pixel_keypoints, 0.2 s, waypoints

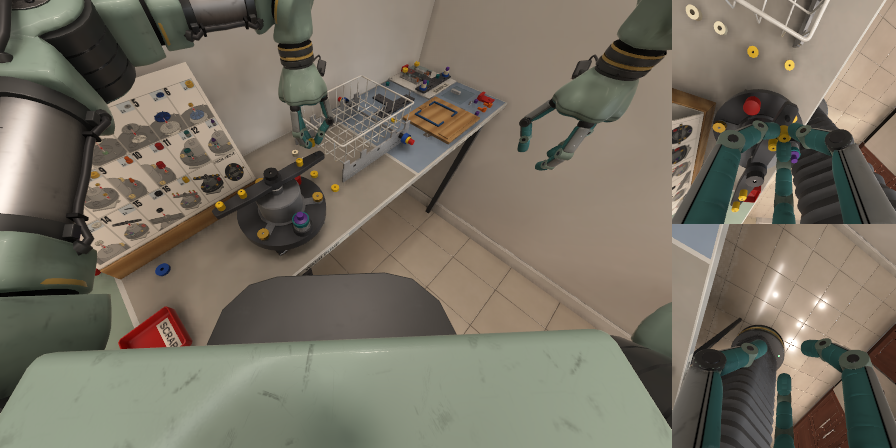R 414 -143 452, 2 54 84, 66 62 -41, 45, tips 0 -30 146, 26 16 147, -26 15 146. L -58 -196 519, 7 62 78, 99 -14 2, 11, tips 0 14 146, 12 -7 146, -12 -7 146. Base. Camera 558, 0 -53 -85

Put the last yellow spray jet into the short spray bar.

R759301497684381501720406495t500500500i500500500m500500500 L465297525479378520471380521t500493497i491504495m510505495 B500500500
